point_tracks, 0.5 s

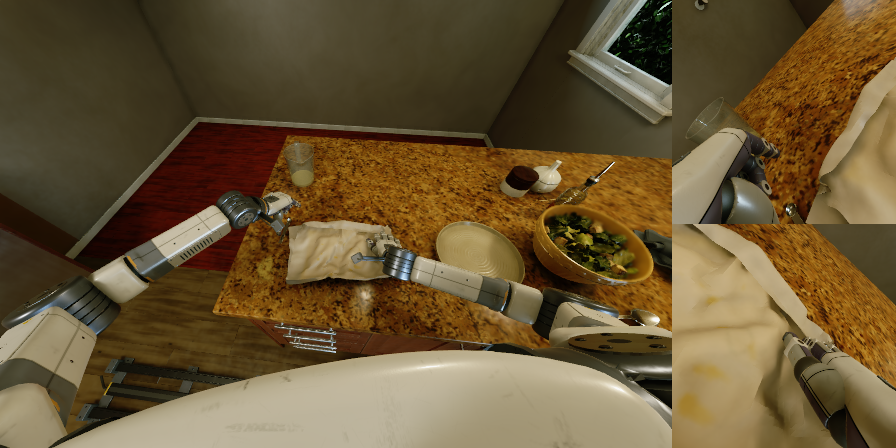R 147 131 763, 0 62 79, 9 -78 61, 32, tips 56 103 74, 26 144 96, 5 156 98, -18 145 97, -40 123 85. L -156 -20 744, 9 47 88, -49 79 -37, 71, tips 15 12 123, 15 -106 124, 6 -44 74, -10 -40 66, -21 -39 59. Base. Head -9 53. Camera 1597, 0 -60 -80
0: (384.4, 242.2, 0.669)
1: (378.4, 268.5, 0.747)
2: (377.9, 254.9, 0.779)
3: (0.056, 0.103, 0.074)
4: (0.026, 0.144, 0.096)
5: (0.005, 0.156, 0.098)
6: (-0.018, 0.145, 0.097)
7: (-0.040, 0.123, 0.085)
10: (276.3, 196.4, 0.638)
11: (279.9, 228.0, 0.727)
12: (295.5, 206.6, 0.761)
13: (0.015, 0.012, 0.123)
14: (0.015, -0.106, 0.124)
15: (0.006, -0.044, 0.074)
16: (-0.010, -0.040, 0.066)
17: (-0.021, -0.039, 0.059)
base: (0.000, 0.000, 0.000)
head: (-0.159, 0.926)

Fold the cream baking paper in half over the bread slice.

0: (384.6, 242.3, 0.671)
1: (378.6, 268.3, 0.749)
2: (378.2, 256.3, 0.778)
3: (0.056, 0.104, 0.074)
4: (0.027, 0.142, 0.098)
5: (0.003, 0.148, 0.108)
10: (276.2, 196.2, 0.639)
11: (279.8, 227.9, 0.727)
12: (295.5, 206.3, 0.761)
15: (0.006, -0.043, 0.075)
head: (-0.161, 0.926)
